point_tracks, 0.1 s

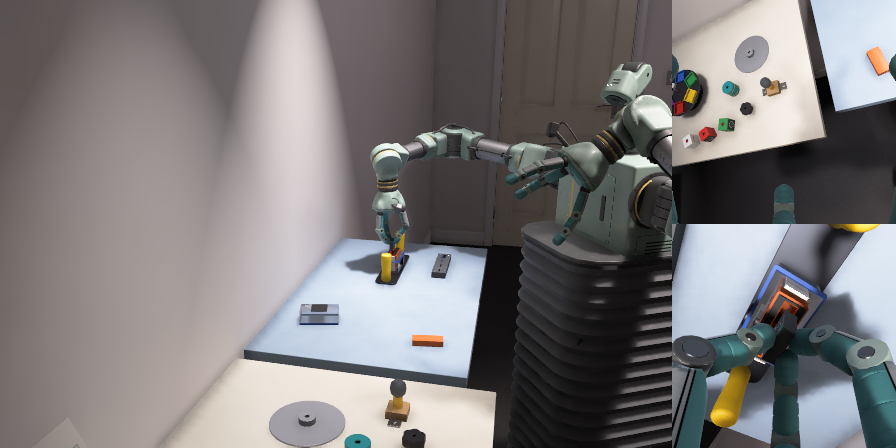R 162 45 1860, 8 96 28, -96 0 29, 9, tips 0 -15 147, 9 7 145, -9 7 145. L 362 -37 1170, -76 60 23, 7 -27 96, 142, tips 0 82 147, 71 -41 147, -71 -41 147. Base. Camera 1483, -1 -96 -29
0: (387.5, 198.8, 1.827)
1: (394.7, 238.2, 1.856)
2: (385.0, 238.1, 1.864)
3: (0.000, -0.015, 0.147)
4: (0.009, 0.007, 0.145)
5: (-0.009, 0.007, 0.145)
10: (585.1, 162.4, 1.143)
11: (520.6, 193.0, 1.247)
12: (540.6, 214.1, 1.092)
13: (0.000, 0.082, 0.147)
14: (0.071, -0.041, 0.147)
15: (-0.071, -0.041, 0.147)
base: (0.000, 0.000, 0.000)

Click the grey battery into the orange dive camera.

0: (387.7, 199.3, 1.827)
1: (393.3, 238.7, 1.858)
2: (386.6, 238.6, 1.864)
3: (0.000, -0.008, 0.143)
4: (0.005, 0.003, 0.142)
5: (-0.006, 0.002, 0.143)
10: (585.5, 162.3, 1.143)
11: (520.9, 192.8, 1.248)
12: (540.9, 213.9, 1.092)
